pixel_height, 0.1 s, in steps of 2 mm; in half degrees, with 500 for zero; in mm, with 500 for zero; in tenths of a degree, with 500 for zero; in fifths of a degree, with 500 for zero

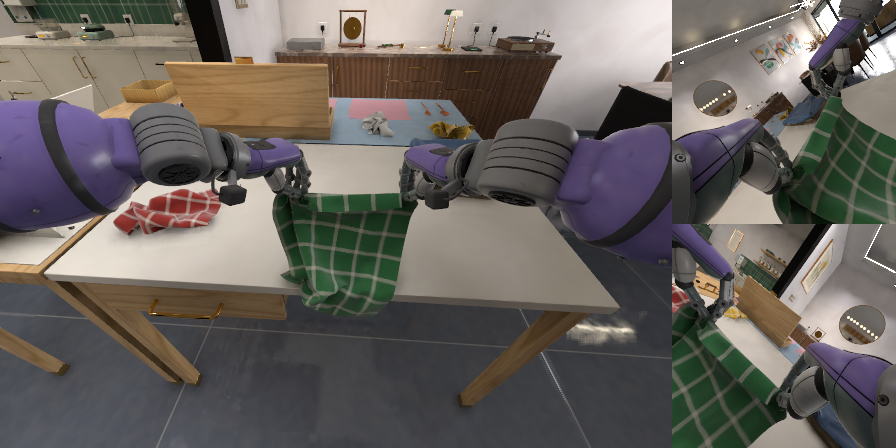R 131 277 386, -7 94 34, -27 -34 90, 0, tips 15 46 121, 16 59 125, 4 54 123, -13 53 122. L -74 278 398, 18 94 31, -62 35 -70, 0, tips 17 -46 122, 22 -59 126, 4 -55 125, -13 -51 122. Base. Head 4 42. Camera 1259, 0 67 74, 100 0 0

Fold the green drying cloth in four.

R408194491500500500500t504527484i503479491m501494497r500501500 L294190491500500500500t503472484i498523490m501509495r500500500 B502500500
